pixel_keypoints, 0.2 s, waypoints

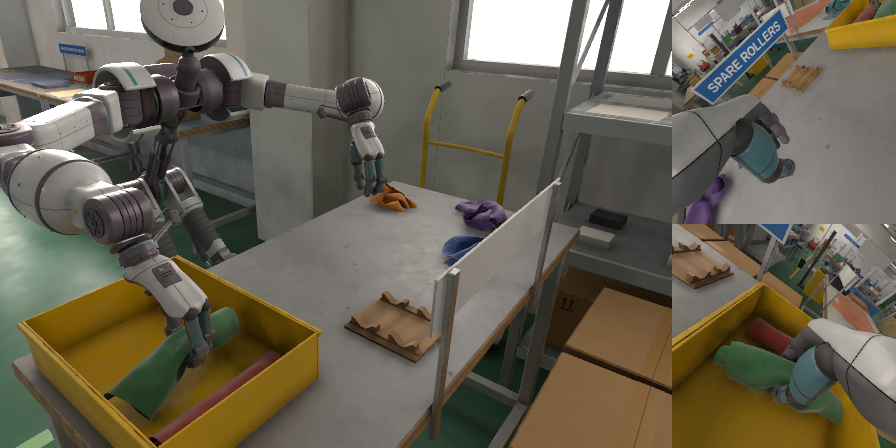R -254 212 839, -1 91 42, 78 27 -56, 33, tips 21 27 154, 31 79 155, 6 82 155. L 79 -102 1318, -1 91 42, -44 -38 81, 30, tips 21 -33 153, 29 -83 155, 6 -83 155. Base. Camera 1465, 1 -91 -42

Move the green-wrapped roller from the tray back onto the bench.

R344590498346672493360686503t504534491i499478492m500488495 L529379500523437503534448498t500500500i500500500m500500500 B500500500
